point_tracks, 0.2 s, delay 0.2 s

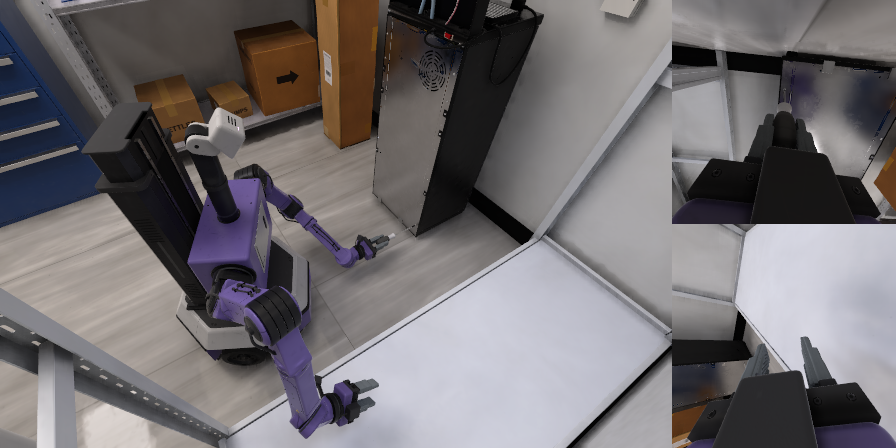R 99 479 913, 80 4 60, -16 98 14, 47. L 223 78 1510, 86 -36 35, -50 -70 51, 29. Base. Camera 1312, -3 -65 -76
0: (336.2, 404.3, 0.841)
1: (371.9, 381.1, 0.909)
2: (367.9, 402.5, 0.918)
10: (361.2, 249.5, 1.468)
11: (379.4, 235.7, 1.523)
12: (385.5, 243.4, 1.498)
base: (0.000, 0.000, 0.000)

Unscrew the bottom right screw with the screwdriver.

10: (361.1, 249.4, 1.469)
11: (381.7, 235.7, 1.503)
12: (383.1, 243.1, 1.518)
